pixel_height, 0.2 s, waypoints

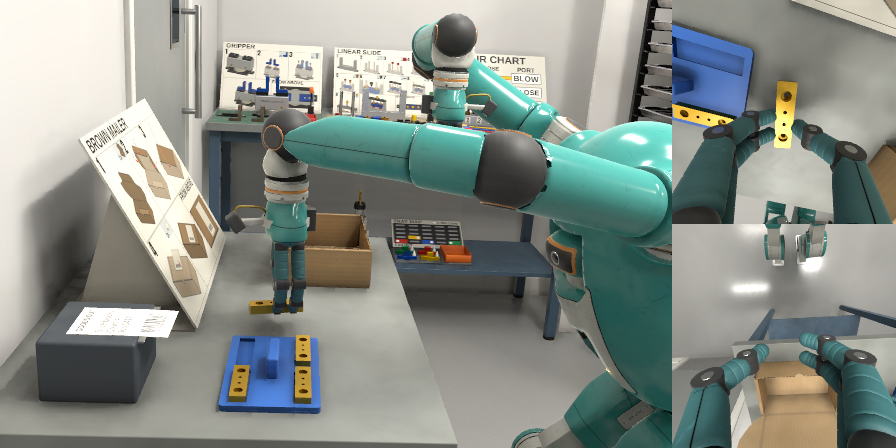R 203 278 1308, 0 100 0, 4 0 -100, 33, tips 0 -25 145, 12 25 146, -12 25 146. L -54 409 1001, 0 100 -3, -26 3 97, 15, tips 0 16 145, 12 -16 146, -12 -16 146. Base. Camera 451, 1 28 96, 100 -5 0

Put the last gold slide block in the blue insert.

R441170173500500500501t500500500i500500500m500500500 L275299047500467500486t500493497i500505498m500505499 B500500500
